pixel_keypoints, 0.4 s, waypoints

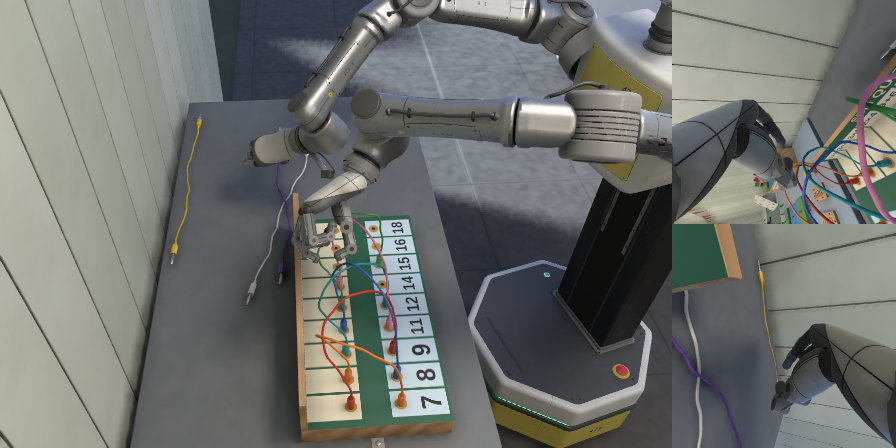R -170 -151 1478, -26 3 97, -95 19 -26, 11, tips 17 31 122, 18 70 124, 7 47 80, -11 43 71. L -14 60 1035, 7 100 0, 99 -7 15, 11, tips 17 -31 122, 18 -71 124, 7 -47 80, -11 -43 71. Base. Camera 1056, 0 -71 -71

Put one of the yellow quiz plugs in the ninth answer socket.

R436394500436402501420406500t500501500i500500500m500500500r500500500 L485445500500551500481553500t500500500i500500500m500500500r500500500 B571457450
